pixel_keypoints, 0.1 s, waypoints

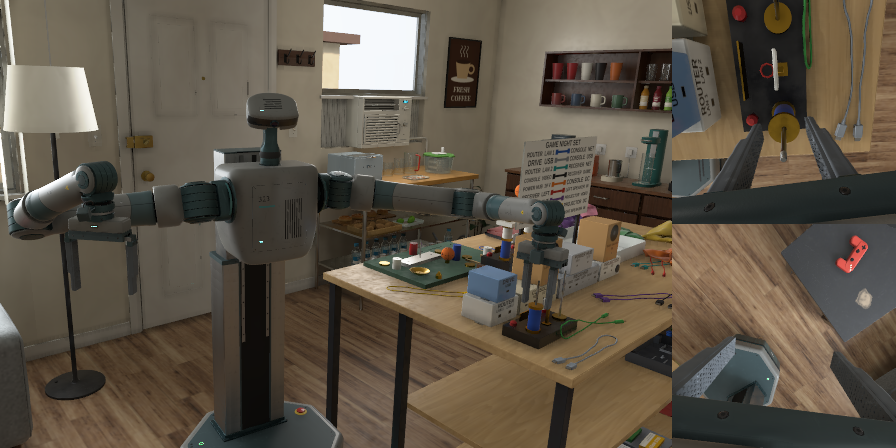R -545 147 1318, -3 97 24, -99 -6 10, 128. L 573 221 1603, -3 97 24, 71 19 -67, 56. Base. Camera 712, 3 -97 -24

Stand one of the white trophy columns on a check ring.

R266518500299595500240588500 L704534496712600496686589496 B501500500
